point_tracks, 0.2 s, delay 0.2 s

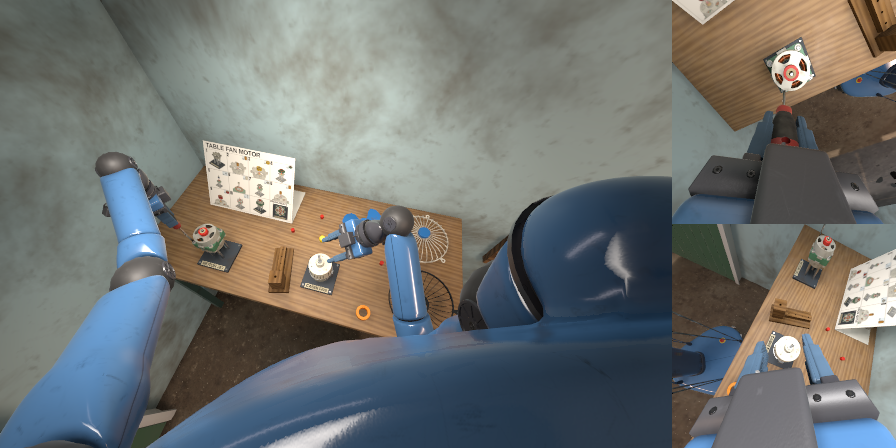R -15 73 695, -69 35 64, -25 -94 24, 50. L -532 -16 780, 0 54 84, 61 67 -43, 31. Base. Camera 1752, 0 -54 -84
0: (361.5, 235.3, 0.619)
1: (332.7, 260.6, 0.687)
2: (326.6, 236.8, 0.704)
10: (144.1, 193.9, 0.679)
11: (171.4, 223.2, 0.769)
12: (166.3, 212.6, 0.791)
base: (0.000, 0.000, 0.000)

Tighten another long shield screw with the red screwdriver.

0: (361.5, 235.4, 0.619)
1: (332.7, 260.6, 0.687)
2: (326.7, 236.9, 0.704)
10: (144.1, 193.5, 0.679)
11: (172.0, 217.5, 0.780)
12: (165.7, 217.6, 0.779)
